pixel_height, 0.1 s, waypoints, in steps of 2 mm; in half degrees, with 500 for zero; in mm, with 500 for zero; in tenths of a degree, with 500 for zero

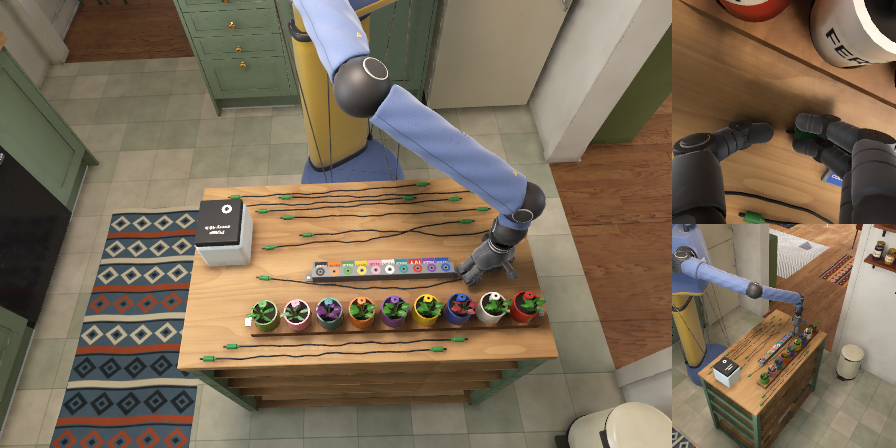R 365 1188 514, -1 100 0, -93 -1 -36, 23, tips 0 -24 158, 15 23 160, -15 22 160. Base. Camera 2071, -4 87 50, 100 4 0

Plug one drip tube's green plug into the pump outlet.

R484266442500534500499i500499500m500501500 B500500500
